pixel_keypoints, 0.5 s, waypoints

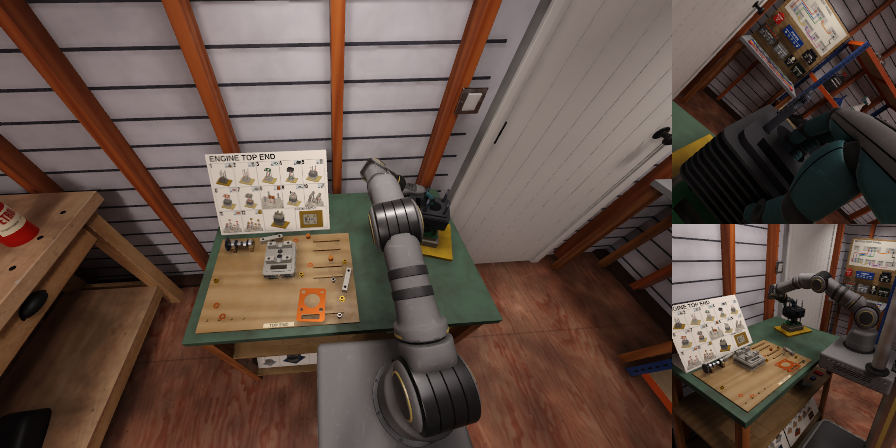R 276 -60 813, 35 65 67, 93 -17 -32, 51, tips 14 6 105, 18 69 106, 3 70 106. Base. Camera 745, 0 -65 -76

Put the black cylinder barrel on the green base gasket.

R573442533570484526586479532t499535493i500483497m500489497 B500500500
